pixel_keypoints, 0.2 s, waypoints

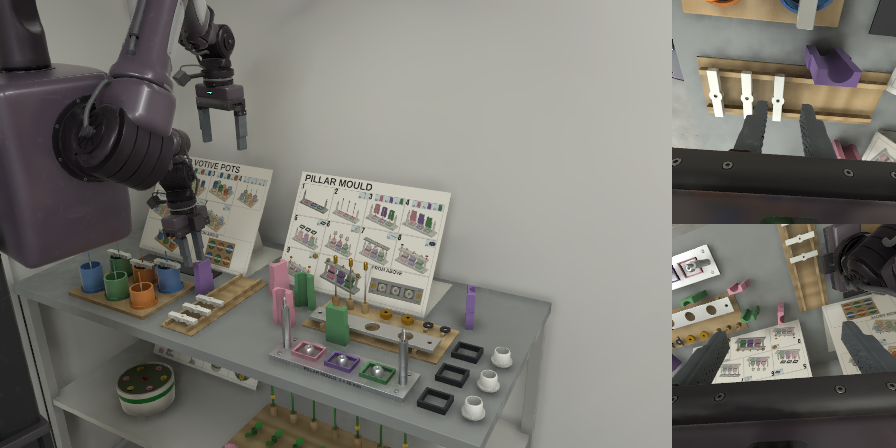R -245 -183 1323, 3 93 36, -75 -22 63, 110. L -344 84 1465, 13 94 31, 51 -33 80, 31. Base. Camera 729, -3 -93 -37

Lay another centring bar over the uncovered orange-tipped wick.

R382291499406380499369368499 L358498492375562493361574492 B500500500
